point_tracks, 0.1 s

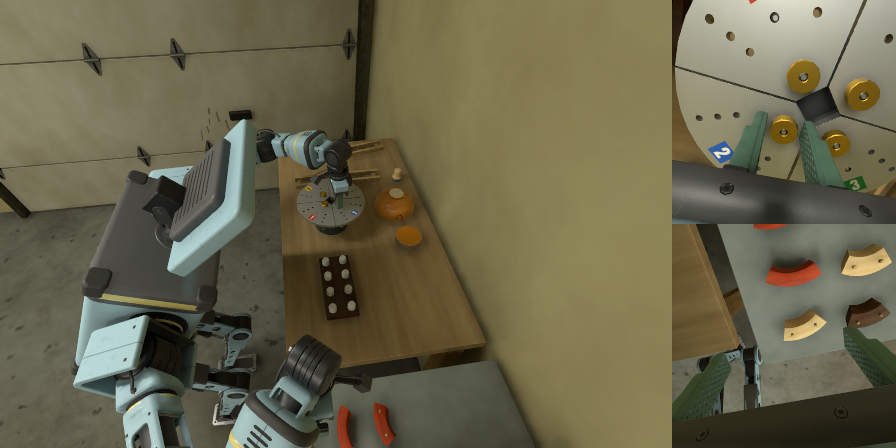R -34 362 675, 1 67 74, 15 74 -66, 110. L 9 -83 1191, 1 67 74, -21 -72 66, 33. Base. Camera 1769, 0 -67 -74
0: (315.4, 380.0, 0.586)
1: (315.3, 365.7, 0.718)
2: (322.4, 434.5, 0.632)
10: (337.3, 174.6, 1.103)
11: (335.8, 195.6, 1.209)
12: (338.9, 205.3, 1.174)
base: (0.000, 0.000, 0.000)

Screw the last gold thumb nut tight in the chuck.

0: (315.4, 380.0, 0.586)
1: (315.3, 365.7, 0.719)
2: (322.4, 434.5, 0.633)
10: (337.3, 174.7, 1.103)
11: (332.7, 196.6, 1.205)
12: (342.1, 204.2, 1.178)
